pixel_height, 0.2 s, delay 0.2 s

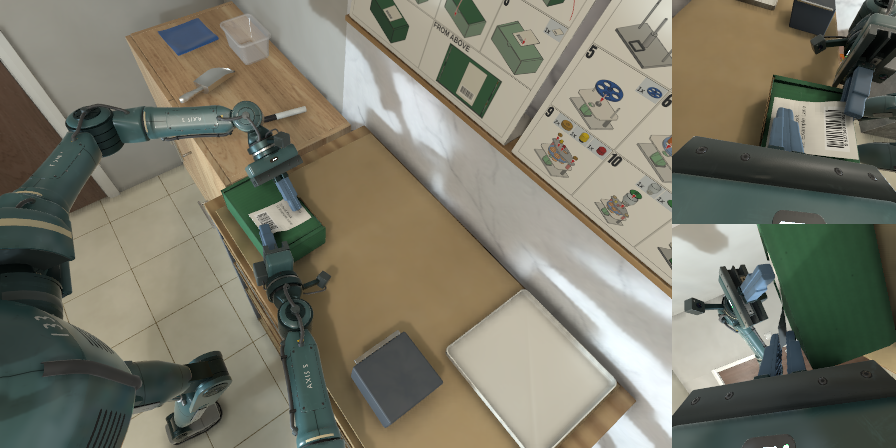R -130 716 421, -36 11 93, -8 98 -15, 8. L -73 722 497, 47 61 -64, -82 2 -58, 0. Base. Camera 815, 2 85 53, 100 -2 0

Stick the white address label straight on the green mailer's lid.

R255235106500500500509 L294205088501500501500 B500500500
